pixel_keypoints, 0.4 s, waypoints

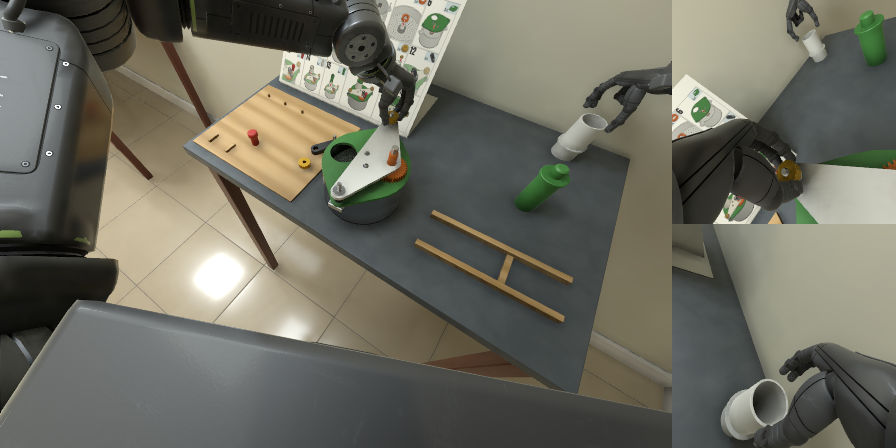R 554 -228 563, 0 49 87, -3 -87 49, 63, tips 13 2 104, 20 77 106, 5 77 105, -9 33 55, -18 33 50. L 108 -210 527, -1 50 87, -79 53 -31, 19, tips 14 -24 104, 21 -55 105, 4 -57 105, -8 -34 51, -18 -33 46. Base. Head 10 60. Camera 486, 0 -50 -87

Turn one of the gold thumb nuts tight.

R822247500774358497751316502t500500500i501500500r500500500l500500500 L567241501547336514559338489t503469485i496518493m500517492r500500498l500499498 B500500500
